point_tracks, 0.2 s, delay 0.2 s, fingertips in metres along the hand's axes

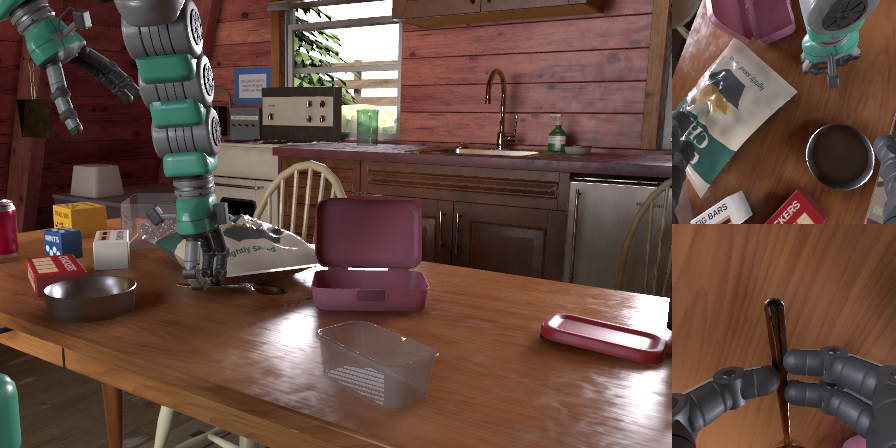R -199 98 994, 8 97 24, 17 -25 95, 2, tips 0 -12 129, 12 8 130, -12 7 130. L -368 -184 1008, 55 79 28, -29 50 -82, 126, tips 0 75 145, 12 -74 147, -12 -74 147. Camera 321, 1 -99 -17
0: (197.0, 211.4, 0.965)
1: (204.6, 288.6, 0.984)
2: (209.7, 283.6, 1.005)
3 thumb: (0.000, -0.012, 0.129)
4 index: (0.012, 0.008, 0.130)
5 middle: (-0.012, 0.007, 0.130)
10: (50.8, 40.6, 0.974)
11: (73.1, 123.5, 0.948)
12: (127.8, 91.4, 1.067)
13 thumb: (0.000, 0.075, 0.145)
14 index: (0.012, -0.074, 0.147)
15 middle: (-0.012, -0.074, 0.147)

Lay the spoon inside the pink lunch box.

0: (249.9, 190.8, 0.988)
1: (260.8, 263.4, 1.022)
2: (265.1, 258.1, 1.040)
3 thumb: (0.000, -0.010, 0.128)
4 index: (0.012, 0.006, 0.130)
10: (50.8, 40.6, 0.974)
11: (73.1, 123.5, 0.948)
12: (127.7, 91.3, 1.067)
